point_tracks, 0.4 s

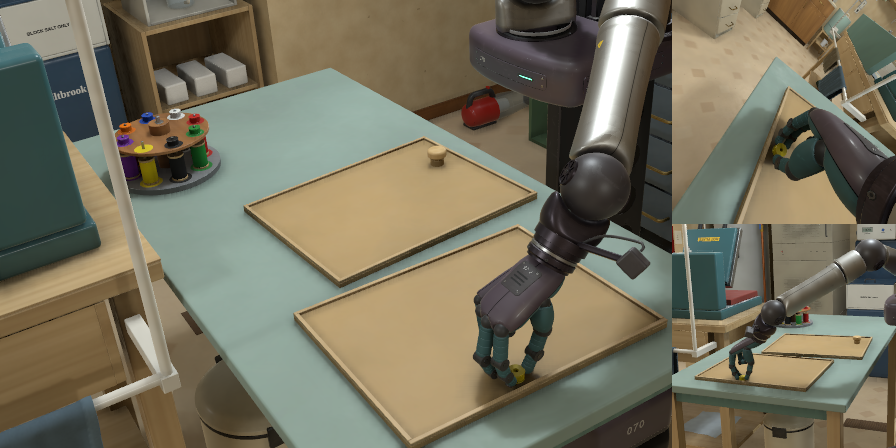R 216 173 1043, 9 86 51, -90 28 -32, 15, tips 15 31 124, 24 61 125, 6 61 125, -10 41 61, -21 40 55. Base. Camera 1501, -10 -86 -51
0: (516.6, 285.5, 0.983)
1: (527.3, 362.7, 1.049)
2: (502.9, 372.5, 1.038)
3: (0.015, 0.031, 0.124)
4: (0.024, 0.061, 0.125)
5: (0.006, 0.061, 0.125)
6: (-0.010, 0.041, 0.061)
7: (-0.021, 0.040, 0.055)
base: (0.000, 0.000, 0.000)

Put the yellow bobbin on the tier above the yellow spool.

0: (501.1, 219.8, 0.957)
1: (507.6, 305.0, 1.021)
2: (493.5, 310.8, 1.014)
3: (0.016, 0.042, 0.121)
4: (0.023, 0.056, 0.124)
5: (0.006, 0.055, 0.123)
6: (-0.010, 0.041, 0.057)
7: (-0.021, 0.041, 0.052)
